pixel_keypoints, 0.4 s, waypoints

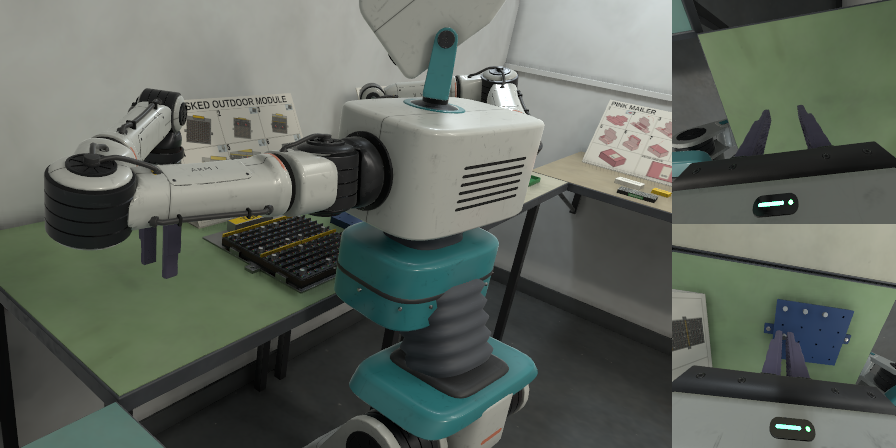R 54 -71 1475, -13 92 38, 76 34 -56, 8. L -298 66 957, -13 92 38, -76 -34 56, 50. Base. Camera 551, 13 -92 -38

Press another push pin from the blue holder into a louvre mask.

R503403393493474396499479398 L325457500312545500336568500 B500500500
